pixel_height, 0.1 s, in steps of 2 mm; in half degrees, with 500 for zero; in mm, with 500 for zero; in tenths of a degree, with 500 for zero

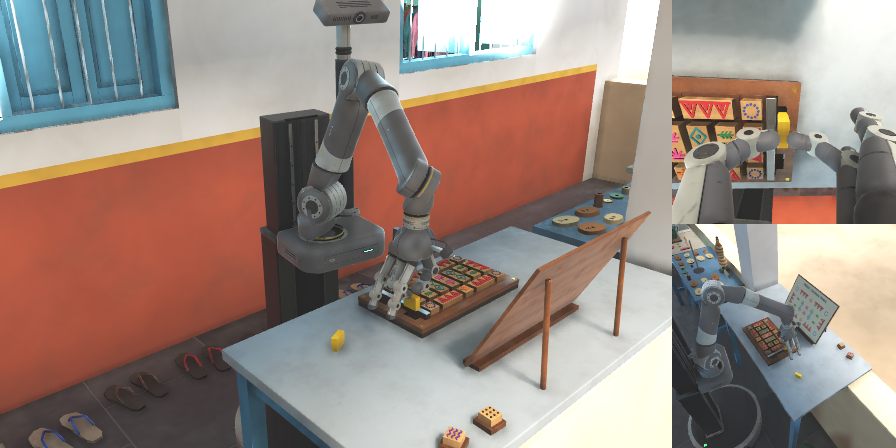R 163 691 1302, -4 100 -3, -76 -5 -65, 7, tips 0 -17 158, 30 96 176, 0 14 161, -30 96 176. Base. Camera 1652, -1 36 93, 100 2 0

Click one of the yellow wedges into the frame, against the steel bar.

R410295479501500502493t500510494i500500500m500484490r500500500 B500500500
